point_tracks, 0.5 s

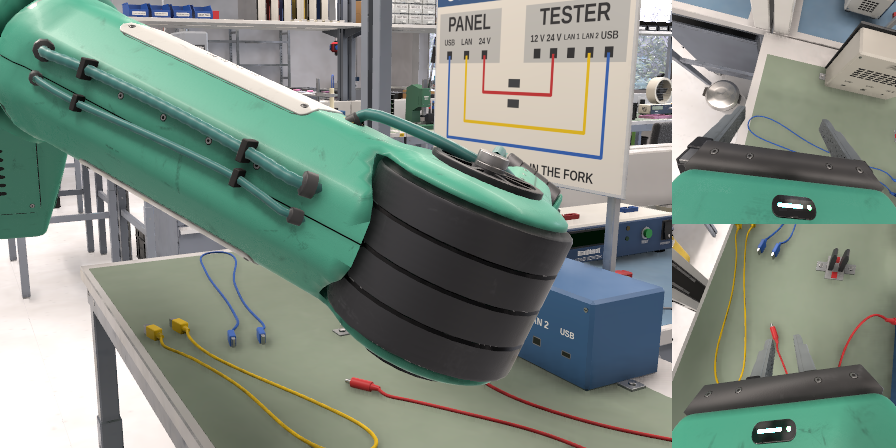R 76 119 841, -46 69 56, 66 -15 74, 29. L -209 -123 1373, 53 71 46, 49 18 -85, 110. Base. Camera 368, 0 -98 -21
0: (461.2, 258.5, 0.773)
1: (388.9, 334.1, 0.823)
2: (414.3, 323.0, 0.858)
10: (181.3, 105.3, 1.318)
11: (235.1, 160.2, 1.318)
12: (209.5, 152.6, 1.428)
base: (0.000, 0.000, 0.000)

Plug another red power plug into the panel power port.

0: (463.5, 266.5, 0.772)
1: (387.8, 346.3, 0.808)
2: (406.8, 332.9, 0.849)
10: (181.1, 105.2, 1.317)
11: (235.0, 160.2, 1.318)
12: (209.3, 152.5, 1.428)
